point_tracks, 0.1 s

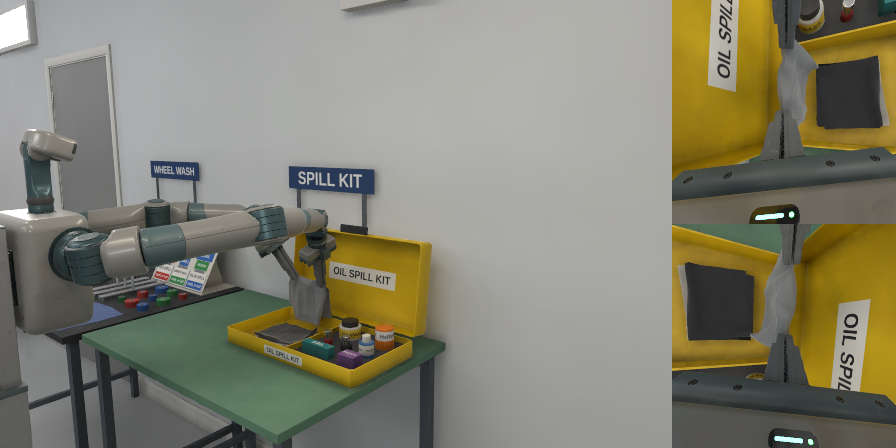R -52 202 1920, 6 83 55, 69 -44 58, 2. L -152 185 2012, 53 84 12, -52 44 -73, 3. Base. Camera 697, -1 -99 -16
0: (317.4, 253.8, 1.854)
1: (317.8, 283.2, 1.914)
2: (322.3, 280.0, 1.927)
10: (274.9, 246.5, 1.997)
11: (291.2, 275.7, 2.004)
12: (294.8, 272.6, 2.021)
base: (0.000, 0.000, 0.000)

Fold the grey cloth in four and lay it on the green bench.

0: (317.4, 253.7, 1.854)
1: (318.0, 283.0, 1.914)
2: (322.2, 280.0, 1.926)
10: (274.6, 246.4, 1.997)
11: (291.1, 275.4, 2.005)
12: (294.3, 272.6, 2.020)
